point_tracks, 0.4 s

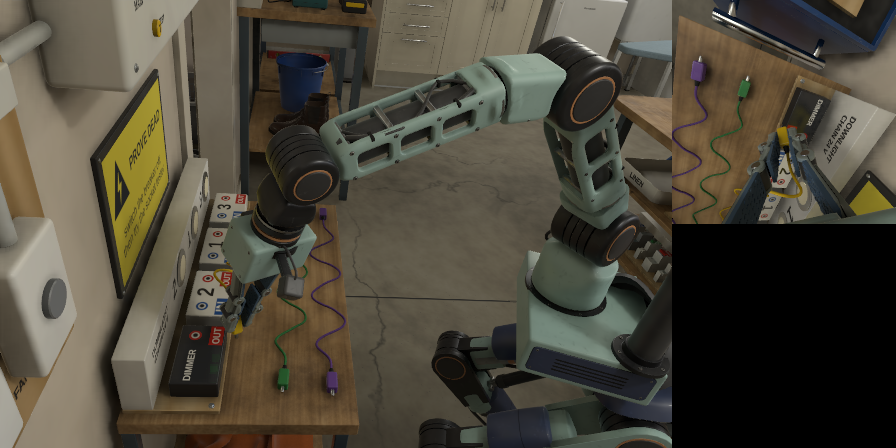R -140 130 736, -37 70 62, -74 18 -64, 15. Base. Camera 645, 10 -82 -57
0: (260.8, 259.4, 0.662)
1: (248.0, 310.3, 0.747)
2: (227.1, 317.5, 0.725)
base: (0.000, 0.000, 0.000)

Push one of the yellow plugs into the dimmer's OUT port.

0: (259.0, 280.3, 0.654)
1: (231.8, 312.3, 0.746)
2: (220.7, 318.5, 0.732)
